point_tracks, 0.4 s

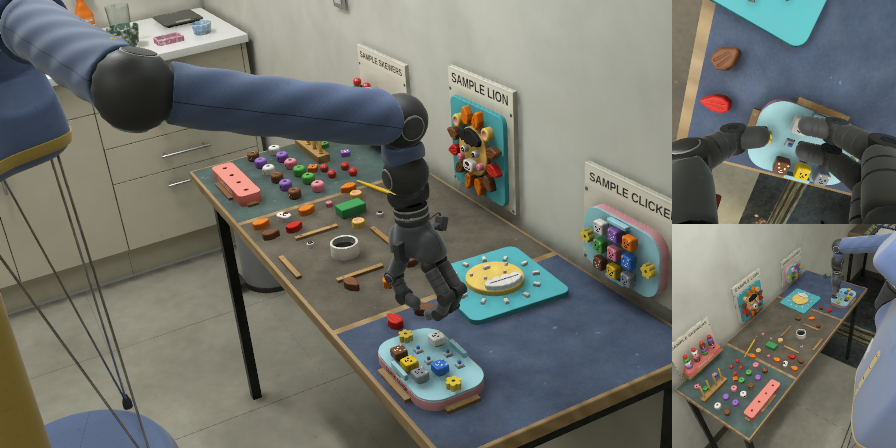R 160 154 1559, 17 91 39, 67 18 -72, 28, tips 0 -27 159, 15 24 160, -15 24 160. Base. Camera 1735, -11 -89 -45
0: (416.1, 249.4, 1.512)
1: (415.1, 306.2, 1.576)
2: (435.2, 313.1, 1.542)
3: (0.000, -0.027, 0.159)
4: (0.015, 0.024, 0.160)
5: (-0.015, 0.024, 0.160)
base: (0.000, 0.000, 0.000)

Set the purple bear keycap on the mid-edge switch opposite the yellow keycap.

0: (405.2, 221.5, 1.613)
1: (399.0, 275.4, 1.678)
2: (421.6, 279.3, 1.655)
3: (0.000, -0.025, 0.159)
